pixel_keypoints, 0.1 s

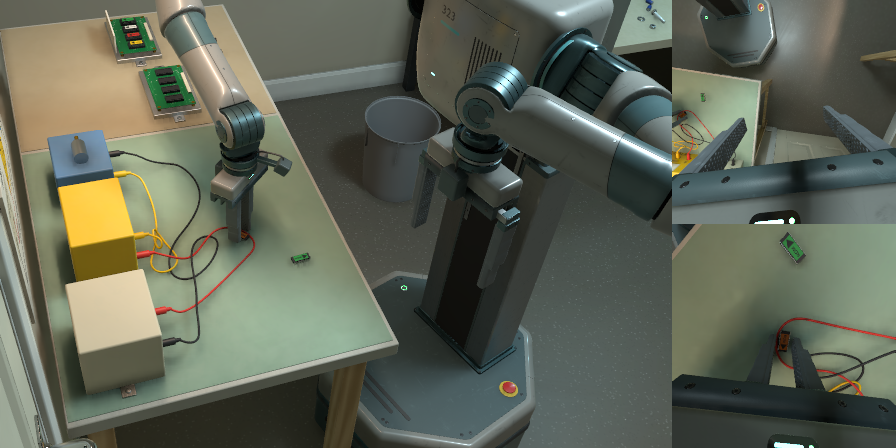R -189 11 1635, -9 71 70, -45 60 -66, 26. L 164 33 1178, -9 71 70, 61 59 -52, 128. Base. Camera 1990, 9 -71 -70

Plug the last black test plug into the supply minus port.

R404441502407501498399516505 L631440500651582500580487500 B500500500
